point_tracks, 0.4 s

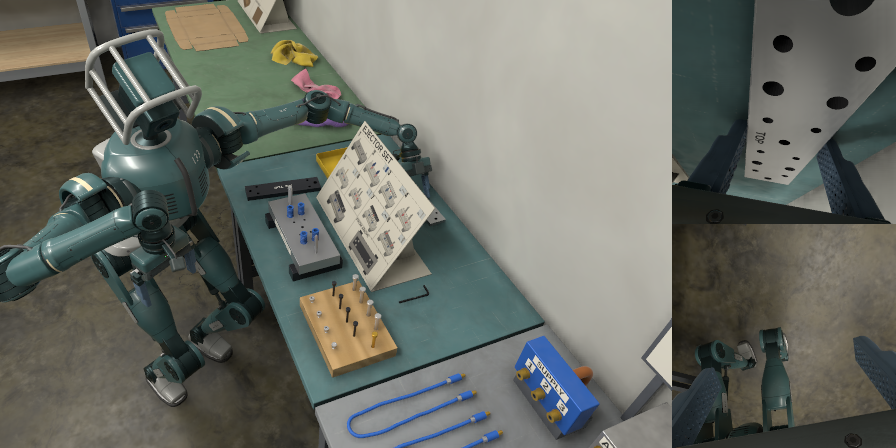R -356 127 1148, -4 73 68, -61 52 -60, 110. L 269 -90 1760, 20 96 19, 91 -25 33, 58. Base. Camera 1140, 5 -73 -68
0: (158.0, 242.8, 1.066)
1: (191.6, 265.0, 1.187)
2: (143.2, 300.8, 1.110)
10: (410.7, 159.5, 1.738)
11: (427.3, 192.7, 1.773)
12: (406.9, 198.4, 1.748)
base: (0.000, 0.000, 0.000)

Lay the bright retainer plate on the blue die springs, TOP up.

0: (157.9, 242.8, 1.066)
1: (191.6, 265.0, 1.187)
2: (143.1, 300.9, 1.110)
10: (411.9, 152.2, 1.718)
11: (427.3, 186.4, 1.751)
12: (409.3, 191.3, 1.729)
